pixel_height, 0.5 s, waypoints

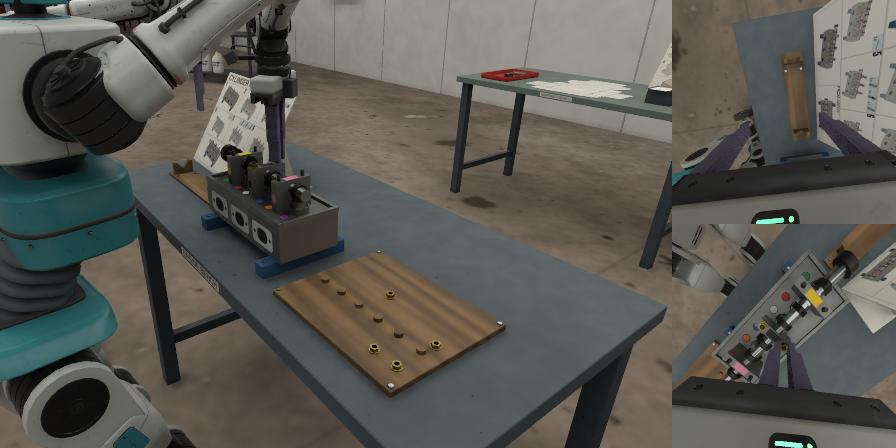R -122 323 1018, 0 100 0, 28 0 96, 12. L -410 289 1278, 0 100 0, 80 0 59, 128. Base. Camera 504, 0 43 90, 100 -1 0

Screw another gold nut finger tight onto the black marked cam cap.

R276153181500547500515 L173108215500500500500 B500500500
